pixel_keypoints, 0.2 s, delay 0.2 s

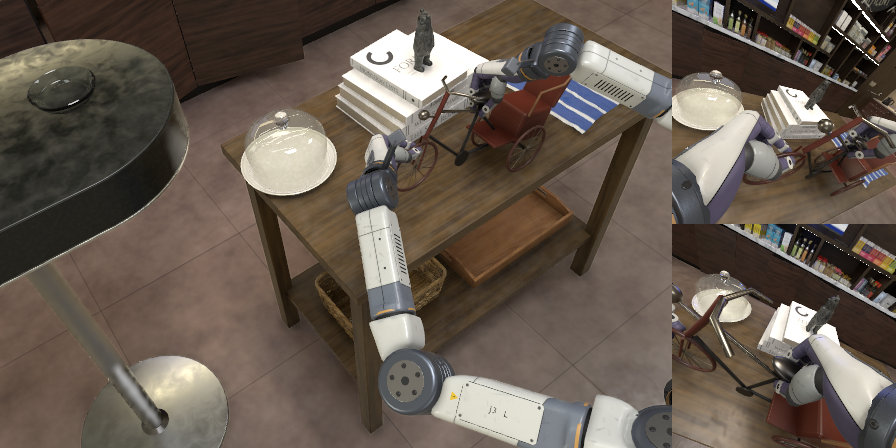R 300 -243 1290, -18 69 70, -57 -65 50, 0, tips 15 35 124, 23 52 125, 5 44 118, -12 48 122, -28 50 110. L 152 -152 1229, 75 -14 65, 59 59 -55, 0, tips 15 -35 125, 16 -52 126, 7 -43 65, -10 -41 58, -22 -41 52. Base. Camera 1064, -7 -64 -77

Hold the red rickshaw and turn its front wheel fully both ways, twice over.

R661251500644330501638322501t500524490i498489496m500499500r500500500l500500500 L532391502578389501571381501t500501500i500499501m500500500r500500500l500500500 B500500500
